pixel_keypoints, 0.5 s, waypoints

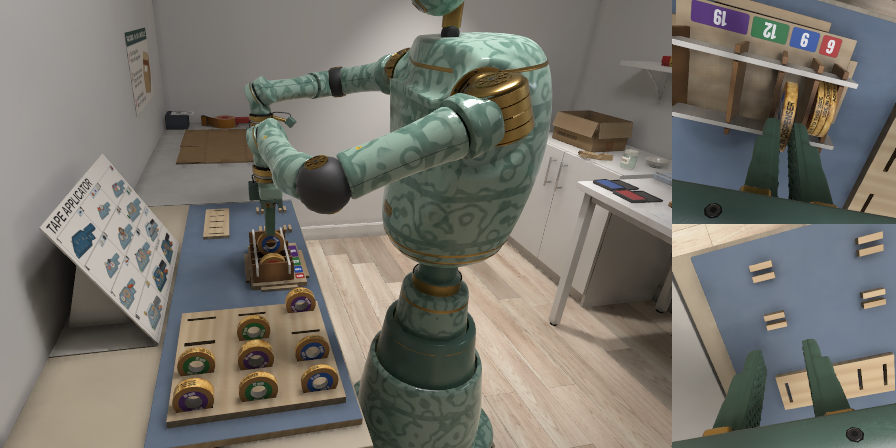R -215 -174 1351, -3 90 43, 20 43 -88, 30. L -152 10 1052, -4 90 43, 23 42 -88, 9. Base. Camera 602, 4 -90 -43

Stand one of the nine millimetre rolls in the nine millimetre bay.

R425352500 L432456519434530521433524515 B500500500
